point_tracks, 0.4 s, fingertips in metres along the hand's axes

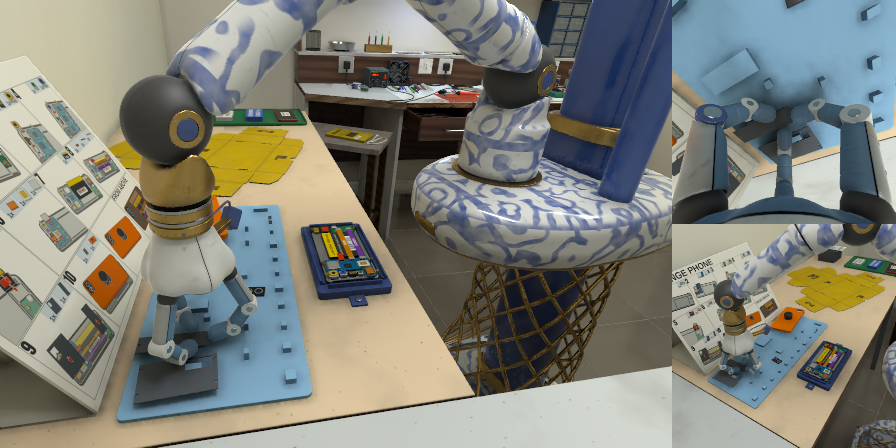R -156 133 476, -4 88 47, 69 37 -62, 21, tips 0 -19 133, 15 9 132, -17 10 133. Base. Camera 360, 5 -88 -47
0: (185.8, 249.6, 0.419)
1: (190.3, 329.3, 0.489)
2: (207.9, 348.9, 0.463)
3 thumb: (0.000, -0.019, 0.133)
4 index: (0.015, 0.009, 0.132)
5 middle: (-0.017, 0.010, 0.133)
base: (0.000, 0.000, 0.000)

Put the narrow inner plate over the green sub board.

0: (187.5, 242.7, 0.418)
1: (194.8, 326.9, 0.483)
2: (206.2, 339.3, 0.467)
3 thumb: (0.000, -0.016, 0.131)
4 index: (0.010, 0.006, 0.129)
5 middle: (-0.011, 0.006, 0.130)
